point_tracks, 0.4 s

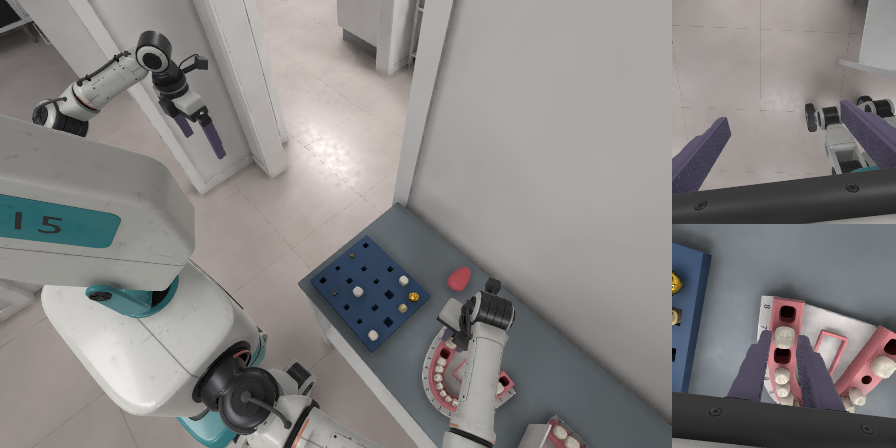R 288 288 811, 5 51 86, 77 53 -36, 30. L -361 -223 905, 5 51 86, 78 51 -35, 128. Base. Camera 1786, -5 -51 -86
0: (467.0, 328.9, 0.708)
1: (443.7, 333.8, 0.820)
2: (461.8, 347.2, 0.802)
10: (183.3, 105.5, 0.802)
11: (220.8, 153.1, 0.879)
12: (186.0, 130.3, 0.931)
base: (0.000, 0.000, 0.000)

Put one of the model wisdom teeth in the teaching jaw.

0: (445.7, 324.6, 0.695)
1: (428.2, 327.3, 0.810)
2: (440.0, 346.4, 0.786)
10: (183.3, 105.5, 0.803)
11: (220.8, 153.1, 0.879)
12: (186.0, 130.3, 0.932)
